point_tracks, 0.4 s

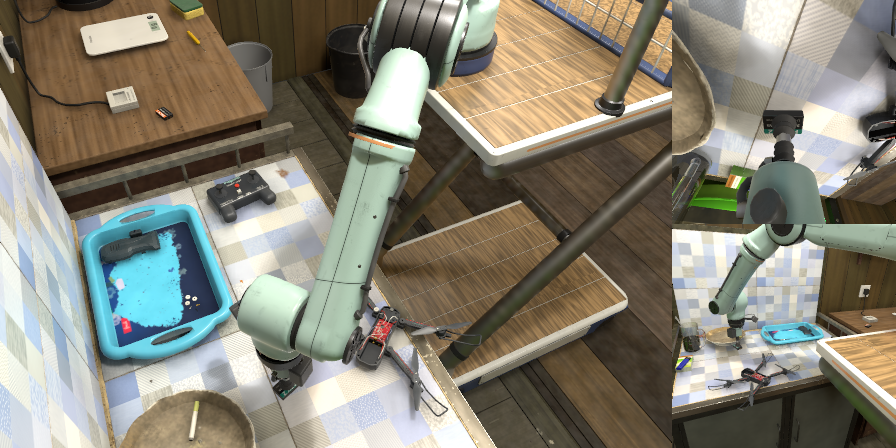R -76 244 828, 0 67 74, 50 -64 58, 0. Camera 1533, 0 -67 -74
0: (279.7, 342.3, 0.739)
1: (282.2, 387.3, 0.822)
2: (289.4, 376.8, 0.834)

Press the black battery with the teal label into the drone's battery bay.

0: (303.7, 318.1, 0.731)
1: (304.3, 366.3, 0.814)
2: (310.3, 355.5, 0.826)
